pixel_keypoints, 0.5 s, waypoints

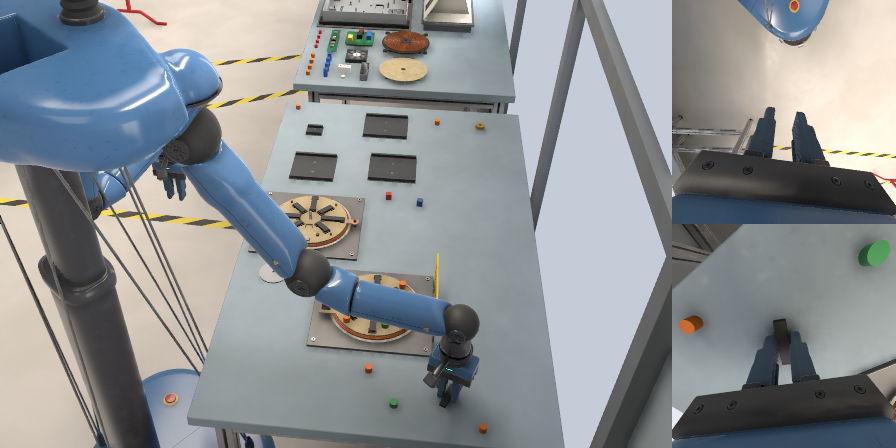R 243 365 1574, 0 76 65, -88 -31 36, 20. L -455 -86 2077, 0 76 65, -97 -16 18, 25. Base. Camera 2174, 0 -76 -65

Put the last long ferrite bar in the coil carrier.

R616684493614741496606736492 L335403500 B500500500
